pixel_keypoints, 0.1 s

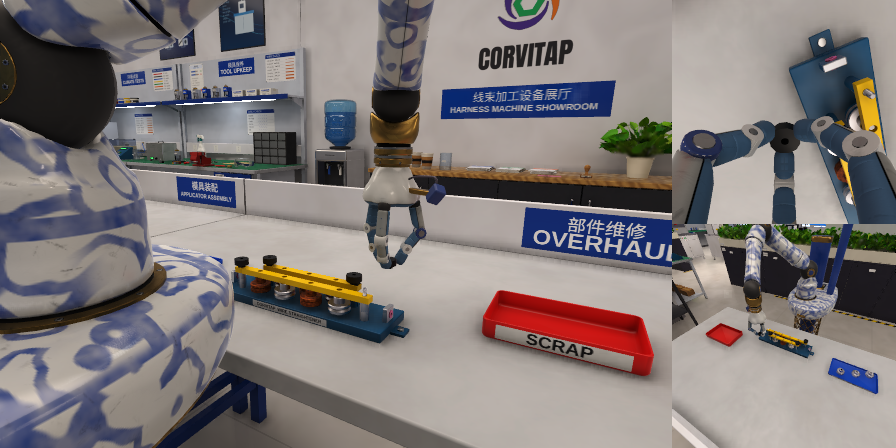R 87 54 656, -1 98 22, -99 1 -11, 19, tips 0 -17 146, 16 8 146, -15 9 146. Base. Camera 1111, 0 -98 -22

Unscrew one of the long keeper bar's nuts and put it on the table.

R557472535562576532548576537t500514493i478489486m519491489 B500500500
